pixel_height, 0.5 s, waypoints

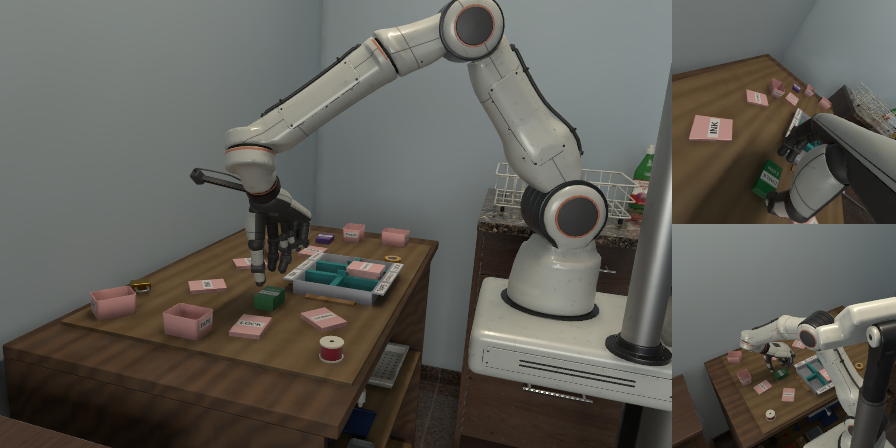R -123 371 1054, 0 100 -1, 29 0 96, 64, tips 21 23 177, 33 109 178, 9 109 178, -14 57 94, -30 55 84. Base. Camera 459, 1 25 97, 100 -4 0

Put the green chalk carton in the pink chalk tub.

R269283055500501500514t500493500i500507500m500507500r500501500l500500500 B500500500
